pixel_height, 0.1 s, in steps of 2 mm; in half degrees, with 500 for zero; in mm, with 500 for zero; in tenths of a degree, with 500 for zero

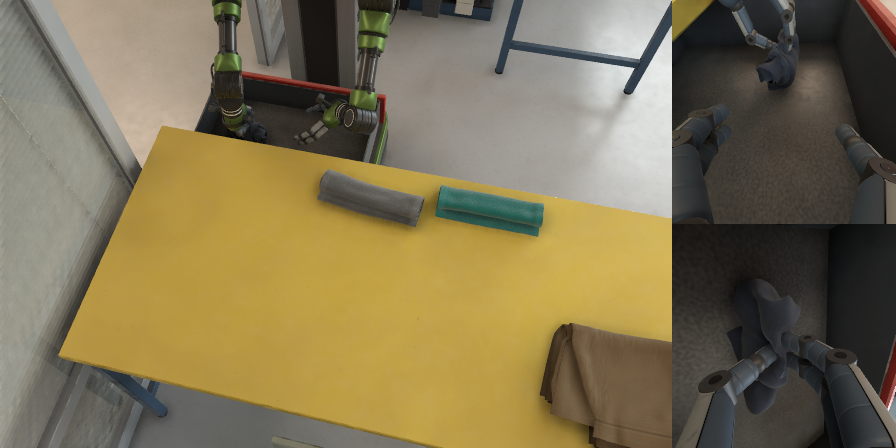R -332 1612 1236, 13 87 48, 23 -50 84, 2, tips 0 -14 146, 12 6 147, -12 5 148. L -146 1595 1207, -81 57 11, 22 14 96, 109, tips 0 64 146, 12 -63 146, -12 -63 146. Base. Camera 2328, -3 88 47, 100 3 0

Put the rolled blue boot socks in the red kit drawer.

R246121357500500500498t500511496i500492497m500489495 L305124366500500500501t500500500i500500501m500500501
